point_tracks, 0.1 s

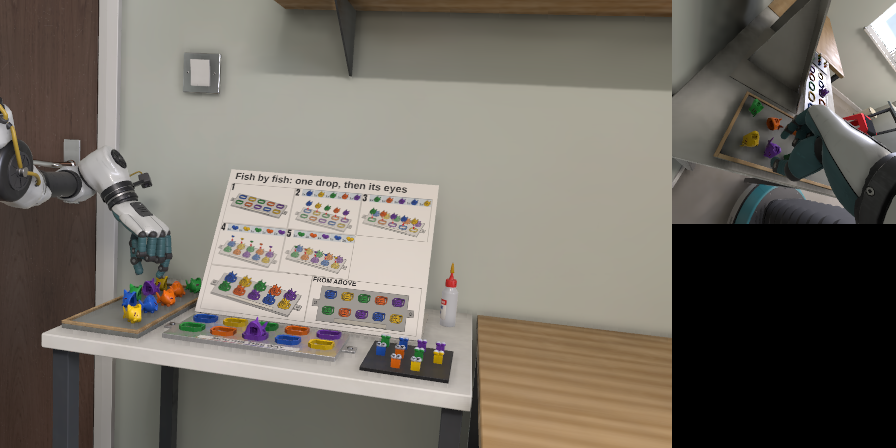R -370 91 1222, -7 99 13, 92 11 -36, 20, tips 15 22 124, 15 71 125, 6 43 74, -9 40 66, -22 39 60. Base. Camera 336, 6 -99 -13
0: (150.4, 209.0, 1.206)
1: (140.5, 267.6, 1.229)
2: (156.7, 270.4, 1.214)
3: (0.015, 0.022, 0.124)
4: (0.015, 0.071, 0.125)
5: (0.006, 0.043, 0.074)
6: (-0.009, 0.040, 0.066)
7: (-0.022, 0.039, 0.060)
base: (0.000, 0.000, 0.000)

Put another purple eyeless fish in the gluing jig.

0: (150.4, 209.2, 1.205)
1: (140.3, 267.7, 1.228)
2: (156.9, 270.6, 1.214)
3: (0.015, 0.023, 0.124)
4: (0.016, 0.071, 0.125)
5: (0.007, 0.044, 0.074)
7: (-0.021, 0.039, 0.060)
